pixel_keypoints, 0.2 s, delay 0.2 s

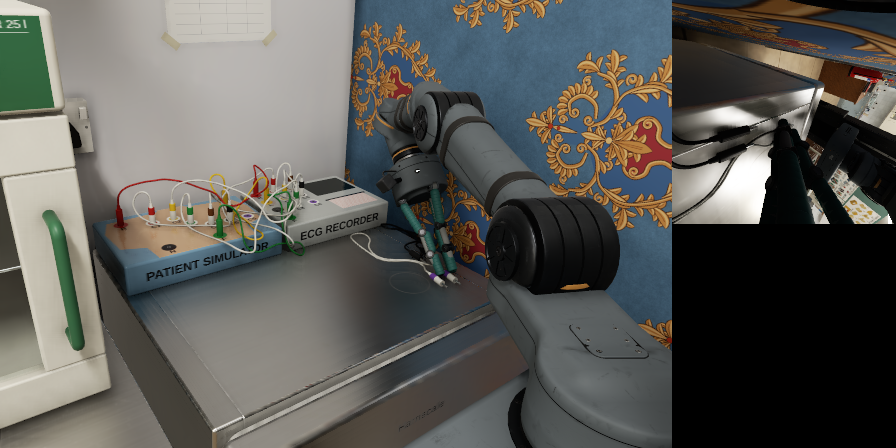R 195 74 909, 27 92 -27, 95 -30 -8, 13. Camera 451, 5 -91 -41

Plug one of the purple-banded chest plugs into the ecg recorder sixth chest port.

R585429475593529500604525500
